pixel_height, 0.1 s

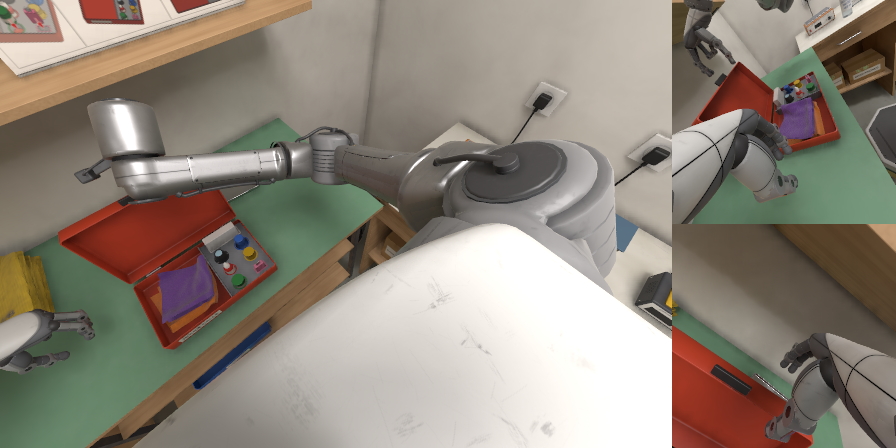R -406 439 398, -11 99 12, -67 -17 73, 79, tips 11 2 134, 26 97 135, 7 98 135, -11 43 71. L -523 568 53, 0 100 0, -48 0 -88, 30, tips 15 -27 134, 25 -74 135, 7 -74 135, -11 -43 71. Base. Head -40 60. Camera 712, 0 86 50, 100 0 0

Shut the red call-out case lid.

R161177245500501501483t502510500i500494500m500489500r500500499 L072343143500500500499t500500500i500501500r500500500
